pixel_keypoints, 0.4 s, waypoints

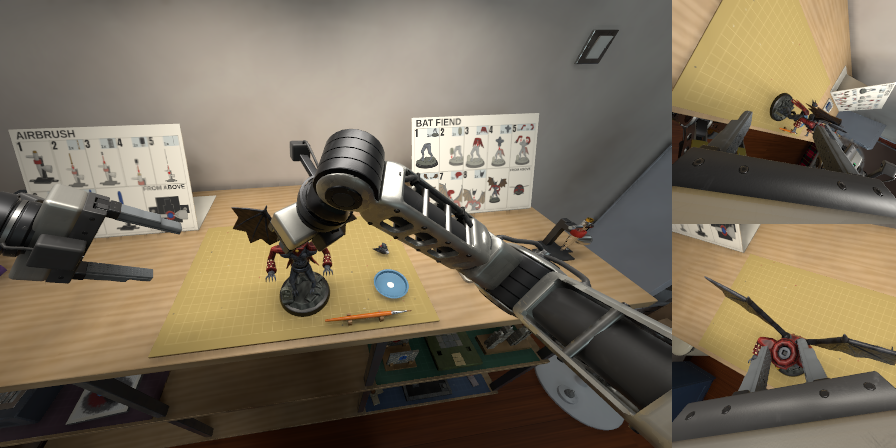R -69 25 394, -40 36 84, 73 -44 53, 38. L -277 42 347, 59 29 75, 60 -79 -16, 85. Base. Head 0 40. Camera 453, 0 -76 -64

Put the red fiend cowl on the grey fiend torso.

R483484516444539506475511518 L198508501 B500500500
